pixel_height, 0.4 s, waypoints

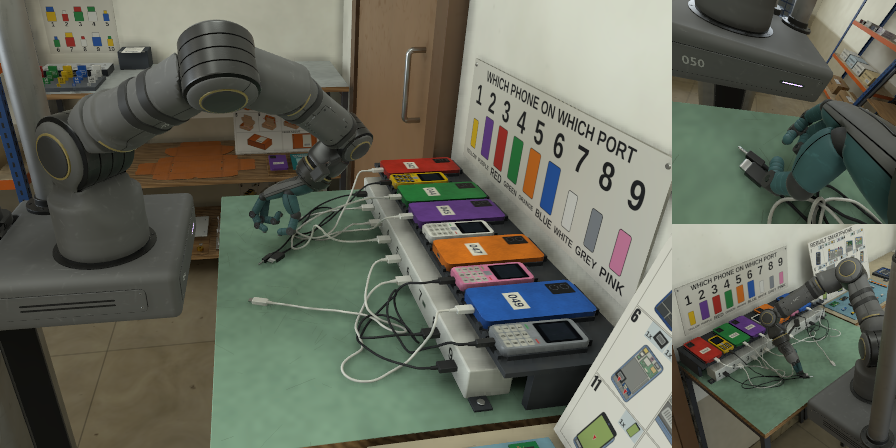R -104 462 835, -15 93 -35, -92 0 39, 10, tips 14 23 90, 15 55 91, 5 37 62. Base. Camera 502, 1 46 89, 100 -1 0

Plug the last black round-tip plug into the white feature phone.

R257259005500528500499t500499500i500500500m500500500 B500500500
